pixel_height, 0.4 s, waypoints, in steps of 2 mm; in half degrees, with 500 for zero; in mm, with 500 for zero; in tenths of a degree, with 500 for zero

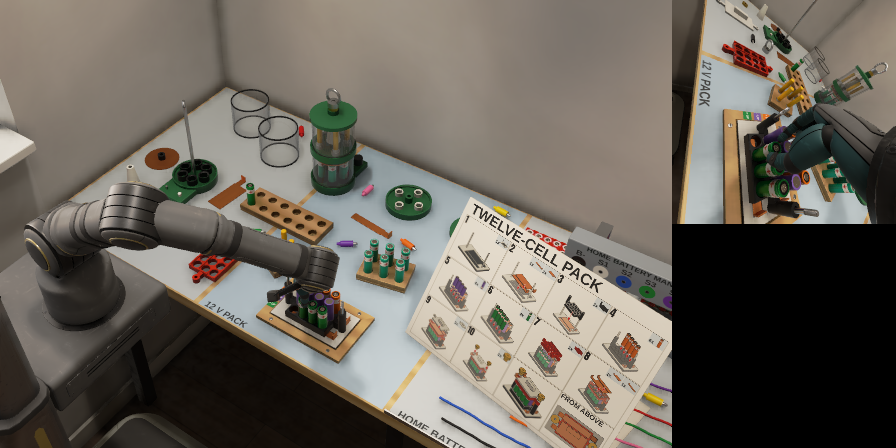R -59 1130 977, 0 100 0, -19 0 98, 11, tips 13 23 104, 13 56 105, 5 36 60. Base. Camera 2029, 0 69 72, 100 0 0

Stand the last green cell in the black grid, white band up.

R294265471500503500505t500497500i500504500m500500502
